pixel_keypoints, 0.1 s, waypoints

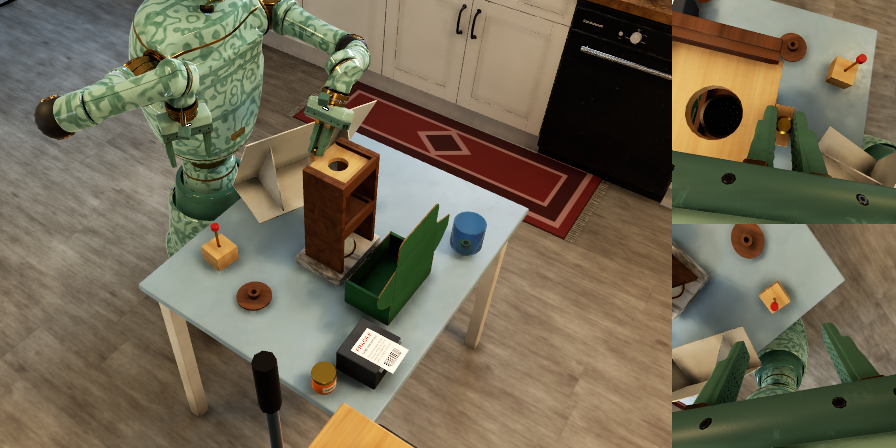R -332 -155 1517, -2 69 72, -91 29 -30, 72. L -48 -186 1657, -33 90 28, -82 -42 40, 15. Base. Camera 1402, 1 -70 -72

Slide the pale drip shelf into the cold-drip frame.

R347334499374390499335406500 L498322499479388497485392500 B500500500
